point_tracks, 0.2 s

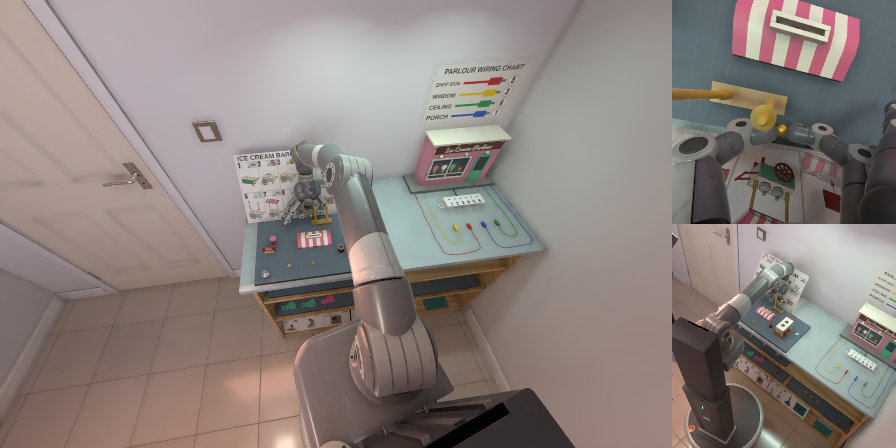R -113 -35 1094, 4 83 55, -95 20 -24, 9, tips 0 -20 158, 30 116 165, 0 13 160, -30 114 165. Base. Head -21 52. Camera 882, 0 -62 -78
0: (306.8, 190.7, 1.028)
1: (312.7, 214.5, 1.097)
2: (306.3, 215.8, 1.090)
3: (0.000, -0.020, 0.158)
4: (0.030, 0.116, 0.165)
5: (0.000, 0.013, 0.160)
6: (-0.030, 0.114, 0.165)
base: (0.000, 0.000, 0.000)
head: (-0.372, 0.902)

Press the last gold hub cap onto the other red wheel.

0: (297.2, 189.3, 1.003)
1: (302.9, 214.1, 1.071)
2: (298.4, 214.9, 1.066)
3: (0.000, -0.018, 0.157)
4: (0.030, 0.114, 0.166)
5: (0.000, 0.010, 0.158)
6: (-0.030, 0.112, 0.167)
head: (-0.371, 0.902)
